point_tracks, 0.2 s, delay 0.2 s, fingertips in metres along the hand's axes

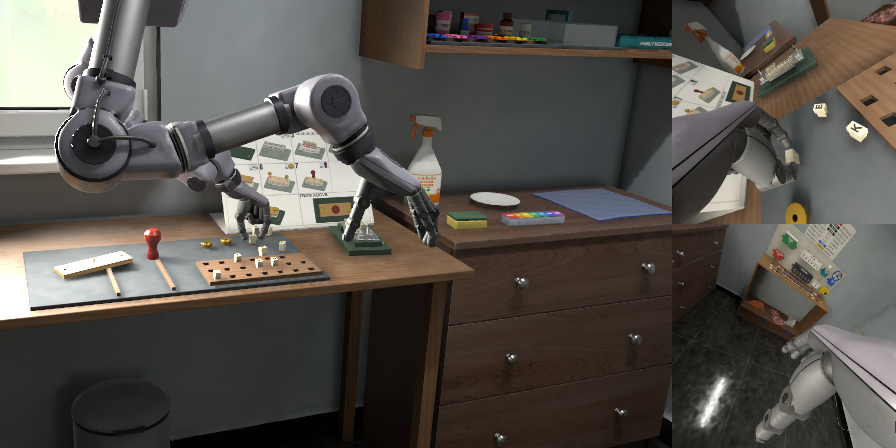R 77 15 1142, -6 96 29, 99 1 16, 96, tips 15 -12 123, 26 105 124, 5 106 125, -16 106 122, -40 102 103. L -204 24 1875, -6 96 29, -84 11 -53, 13, tips 15 -27 124, 22 -66 126, 5 -43 74, -11 -40 66, -27 -38 59. Base. Camera 1413, 6 -96 -29
0: (393.0, 154.3, 1.107)
1: (348.4, 232.9, 1.133)
2: (424.3, 233.5, 1.151)
3 thumb: (0.015, -0.012, 0.123)
4 index: (0.026, 0.105, 0.124)
5 middle: (0.005, 0.106, 0.125)
6 ring: (-0.016, 0.106, 0.122)
7 little: (-0.040, 0.102, 0.103)
10: (253.0, 185.4, 1.841)
11: (245.7, 233.7, 1.867)
12: (257.7, 232.1, 1.884)
13 thumb: (0.015, -0.027, 0.124)
14 index: (0.022, -0.066, 0.126)
15 middle: (0.005, -0.043, 0.074)
16 ring: (-0.011, -0.040, 0.066)
17 little: (-0.027, -0.038, 0.059)
base: (0.000, 0.000, 0.000)

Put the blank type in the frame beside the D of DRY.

0: (393.0, 154.2, 1.107)
1: (348.4, 232.8, 1.133)
2: (424.3, 233.5, 1.151)
10: (253.0, 185.4, 1.841)
11: (247.6, 233.4, 1.870)
12: (255.8, 232.3, 1.881)
13 thumb: (0.015, -0.034, 0.124)
14 index: (0.022, -0.056, 0.126)
